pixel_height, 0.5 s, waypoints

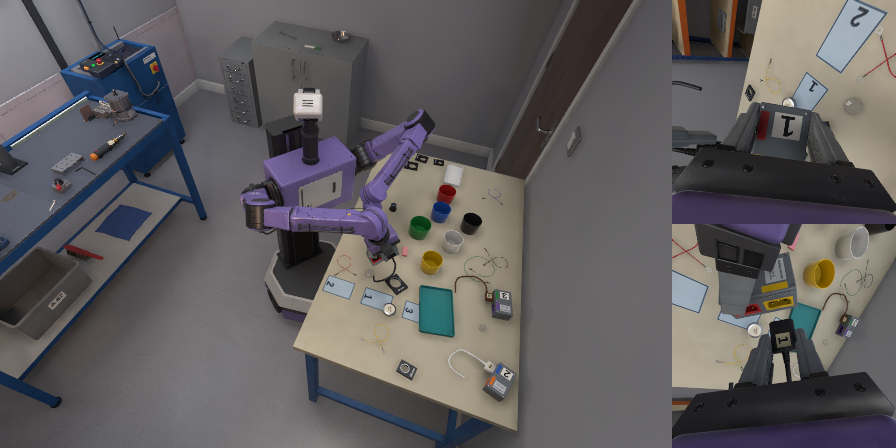R 210 961 676, 41 90 13, 84 -43 33, 31. L 161 1038 734, 1 74 -68, 4 68 74, 60. Base. Camera 1229, 3 77 64, 100 -3 0

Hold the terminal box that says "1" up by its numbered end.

R389251255501498501490 L370251191500500500490 B500500500
